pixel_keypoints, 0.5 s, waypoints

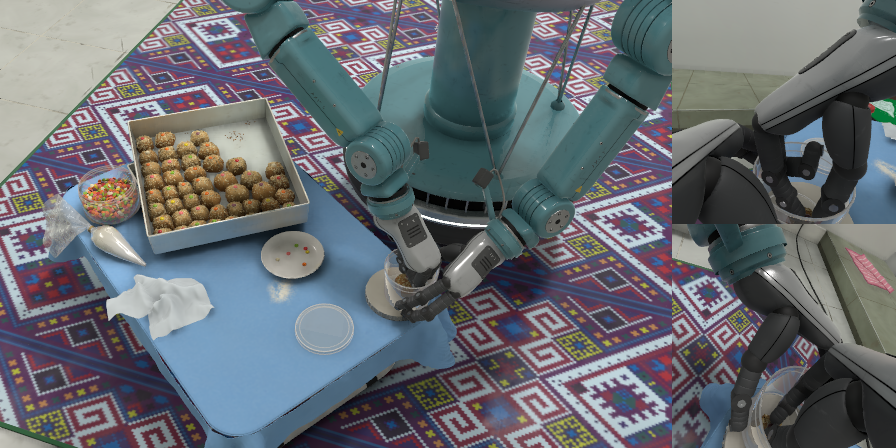R 112 74 1047, -7 50 86, 54 75 -39, 0, tips 15 36 125, 16 56 125, 6 44 70. L 117 91 1040, -73 28 62, 31 -68 67, 78, tips 15 0 124, 21 -93 126, 4 -94 125. Camera 851, 2 -70 -72

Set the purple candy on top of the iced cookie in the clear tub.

R586515500567562501577582499t501494501i500501500m501501502 L643559500582559495568618505t500495500i500506500m500507500
